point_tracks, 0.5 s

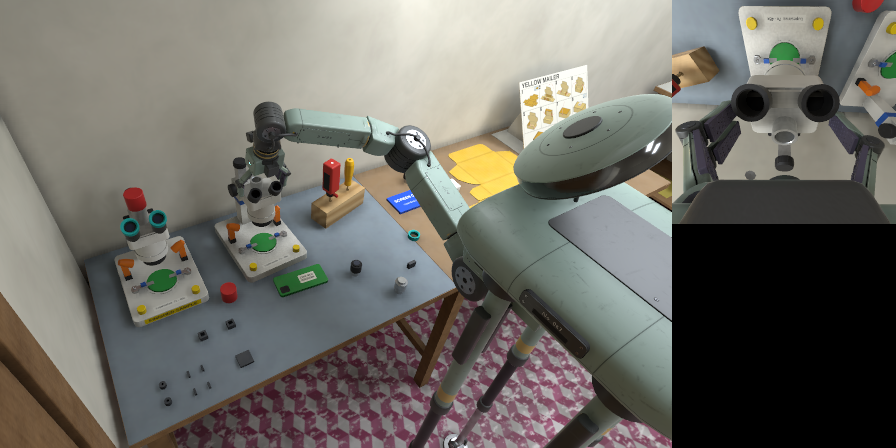R -204 -103 1216, -22 52 82, -83 35 -44, 108. Base. Camera 1036, 6 -72 -69
0: (263.9, 156.9, 1.117)
1: (280.8, 178.1, 1.244)
2: (238.5, 192.8, 1.188)
base: (0.000, 0.000, 0.000)

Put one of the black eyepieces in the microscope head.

0: (290.6, 129.4, 1.116)
1: (296.4, 157.5, 1.230)
2: (273.5, 165.7, 1.196)
